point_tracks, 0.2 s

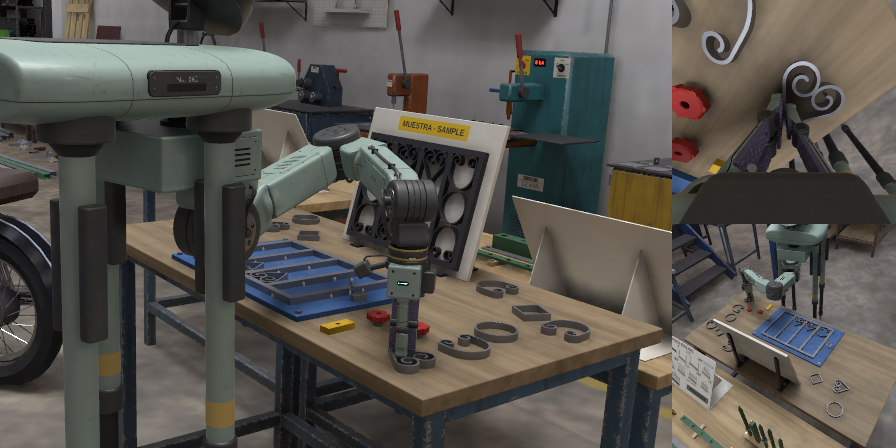R 109 202 1408, -4 98 22, -20 20 -96, 3. Base. Camera 1359, 4 -98 -22
0: (405.3, 275.7, 1.382)
1: (401.7, 343.1, 1.419)
2: (399.9, 347.9, 1.397)
base: (0.000, 0.000, 0.000)

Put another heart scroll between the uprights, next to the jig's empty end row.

0: (406.3, 260.2, 1.380)
1: (402.6, 328.5, 1.416)
2: (401.2, 332.5, 1.397)
